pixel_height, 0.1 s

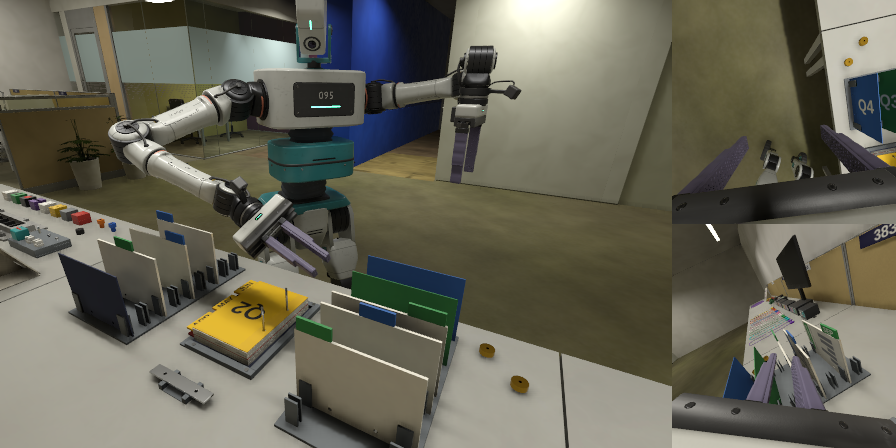R -31 313 578, 77 28 -58, -63 53 -57, 27. L 326 211 878, 0 100 0, -53 0 -85, 128. Base. Camera 512, 0 38 93, 100 -1 0

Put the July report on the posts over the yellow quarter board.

R318268189493489513500 L462172301 B500500500
